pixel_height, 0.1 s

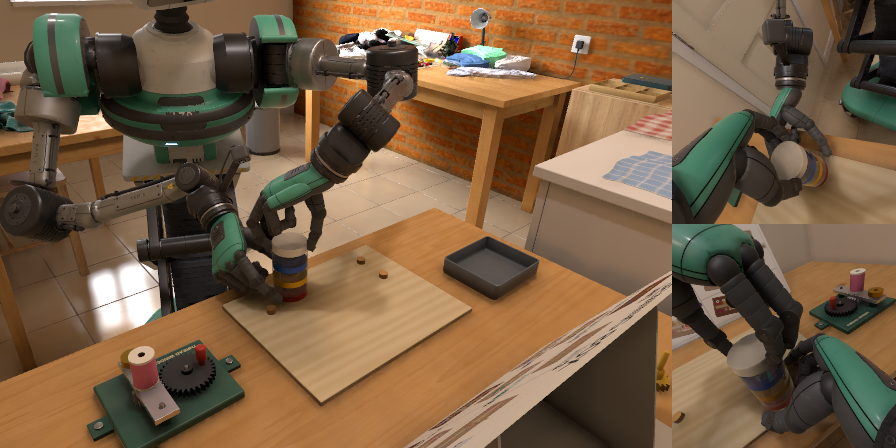R -70 449 649, 78 61 -10, -13 -1 -99, 47, tips 15 5 124, 15 89 125, 6 44 74, -10 40 66, -22 39 60. L -55 377 649, -1 100 0, 99 1 -10, 46, tips 15 -16 124, 24 -77 125, 6 -77 125, -10 -43 56, -22 -42 51. Base. Camera 478, 2 47 88, 100 -4 0

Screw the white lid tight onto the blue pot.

R280280028500500500500i500501500m500500500r500500500l501500500 L290244094500556500485t501464489i498519495m501518495r500500500l500500500 B500500500
